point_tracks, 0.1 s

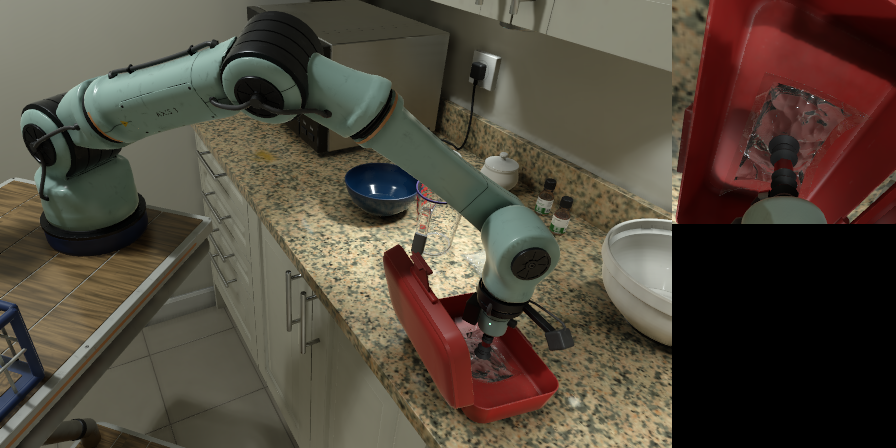R 219 194 757, -8 84 54, -59 39 -70, 0. Camera 592, 4 -83 -55
0: (502.5, 291.4, 0.693)
1: (484.0, 348.9, 0.764)
2: (478.8, 356.5, 0.750)

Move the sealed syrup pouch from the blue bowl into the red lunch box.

0: (501.4, 294.4, 0.697)
1: (488.0, 344.1, 0.783)
2: (472.4, 366.9, 0.741)
